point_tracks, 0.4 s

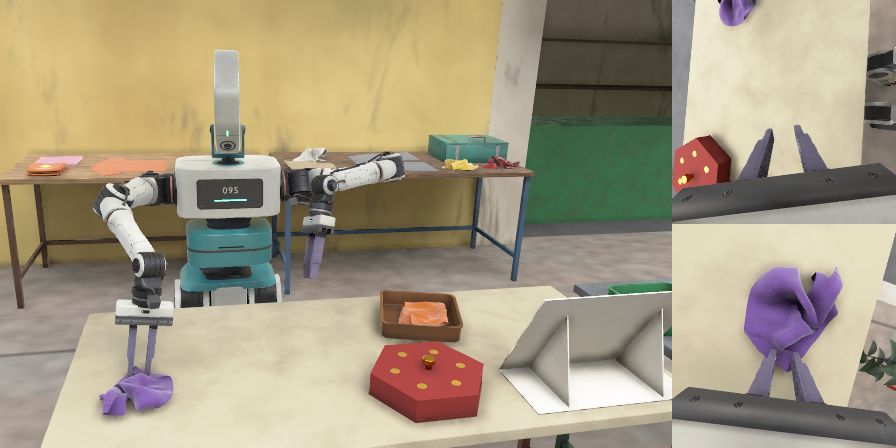R -473 349 1459, -14 98 14, -94 -9 -34, 28. L -73 143 1720, -16 98 -11, -42 4 91, 38. Base. Camera 1606, 4 -95 -30
0: (142.9, 320.5, 1.443)
1: (148.4, 368.4, 1.467)
2: (127.6, 368.4, 1.451)
10: (315.9, 231.7, 1.734)
11: (305.2, 273.0, 1.747)
12: (313.1, 273.8, 1.694)
base: (0.000, 0.000, 0.000)

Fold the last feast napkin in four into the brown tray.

0: (145.5, 320.5, 1.444)
1: (148.9, 368.4, 1.467)
2: (132.1, 368.3, 1.454)
